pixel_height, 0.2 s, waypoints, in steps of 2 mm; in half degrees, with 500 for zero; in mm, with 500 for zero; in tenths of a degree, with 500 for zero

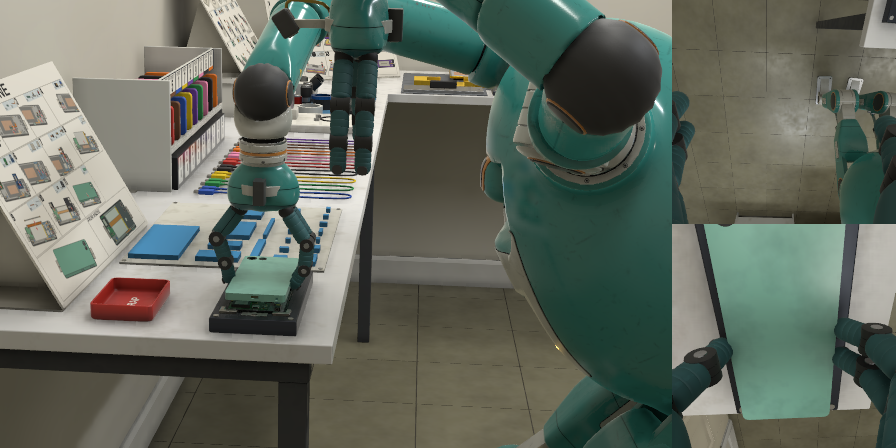R -84 441 1375, 1 100 1, 100 -1 -7, 70, tips 0 -45 145, 12 42 147, -12 42 147. L 24 213 1088, 0 100 0, 9 0 100, 126, tips 0 75 145, 12 -74 147, -12 -74 147. Base. Camera 1251, 1 26 96, 100 -2 0

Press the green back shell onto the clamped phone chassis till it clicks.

R262276402500500501486t500509499i500491500m500493500 L355142519 B499500500
